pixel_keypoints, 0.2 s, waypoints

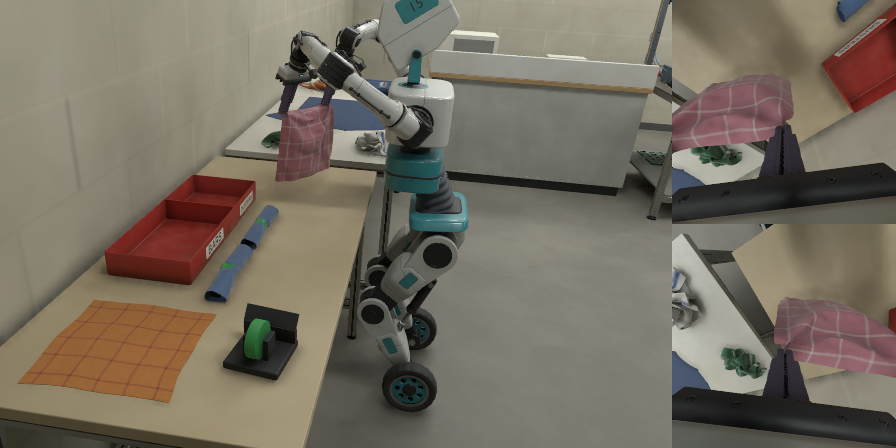R -38 -462 2137, -33 71 62, -67 28 -69, 3. L -183 -400 1986, -34 71 62, -66 28 -69, 2. Base. Camera 770, 5 -91 -42

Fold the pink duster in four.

R500283503493324504487326500 L458293504448339505449338501
